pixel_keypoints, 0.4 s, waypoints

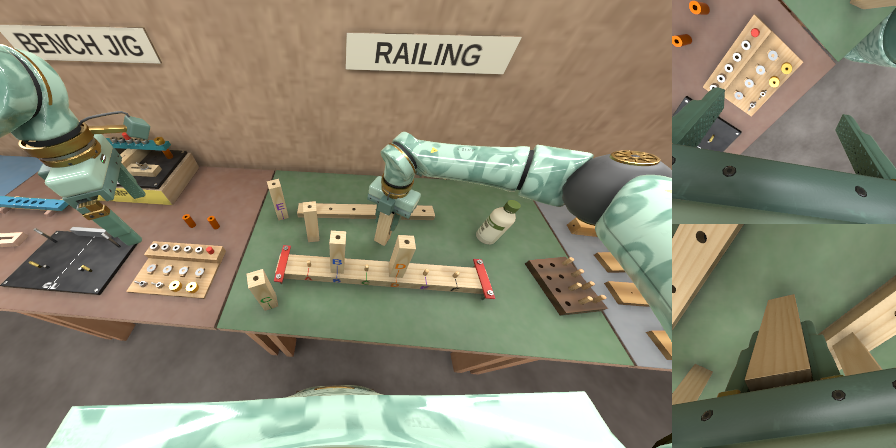R 136 -5 627, 1 62 78, 82 45 -36, 35. L -360 -20 414, 0 63 77, 42 70 -57, 110. Base. Head -1 52. Camera 1417, 0 -62 -78

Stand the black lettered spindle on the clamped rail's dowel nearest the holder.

R589426466571477463577483478 L240395500
